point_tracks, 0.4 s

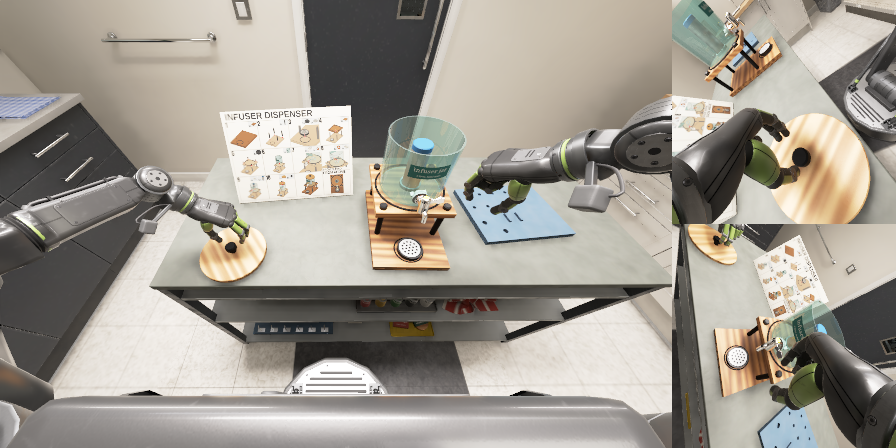R 295 -44 450, 12 51 85, -71 -56 44, 22, tips 15 22 124, 15 72 126, 7 44 74, -10 40 66, -22 39 60. L -302 41 643, -1 63 78, -100 6 -5, 48, tips 15 -15 124, 24 -78 125, 6 -79 126, -10 -40 66, -22 -39 59. Base. Head 0 52. Camera 603, 0 -62 -78
0: (516.2, 154.8, 0.348)
1: (492.7, 206.5, 0.441)
2: (472.1, 195.8, 0.459)
3: (0.015, 0.022, 0.124)
4: (0.015, 0.072, 0.126)
5: (0.007, 0.044, 0.074)
6: (-0.010, 0.040, 0.066)
7: (-0.022, 0.039, 0.060)
10: (211.9, 208.9, 0.549)
11: (217.3, 238.0, 0.641)
12: (241.7, 236.6, 0.645)
13: (0.015, -0.015, 0.124)
14: (0.024, -0.078, 0.125)
15: (0.006, -0.079, 0.126)
16: (-0.010, -0.040, 0.066)
17: (-0.022, -0.039, 0.059)
base: (0.000, 0.000, 0.000)
head: (0.001, 0.899)

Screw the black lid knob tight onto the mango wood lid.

0: (516.1, 154.7, 0.348)
1: (492.7, 206.5, 0.441)
2: (471.9, 195.7, 0.459)
5: (0.007, 0.044, 0.075)
6: (-0.010, 0.040, 0.065)
7: (-0.021, 0.039, 0.060)
10: (207.3, 210.3, 0.543)
11: (213.7, 243.8, 0.626)
12: (238.1, 233.6, 0.648)
13: (0.015, -0.015, 0.125)
14: (0.025, -0.079, 0.126)
16: (-0.010, -0.041, 0.065)
17: (-0.021, -0.039, 0.059)
head: (0.000, 0.898)
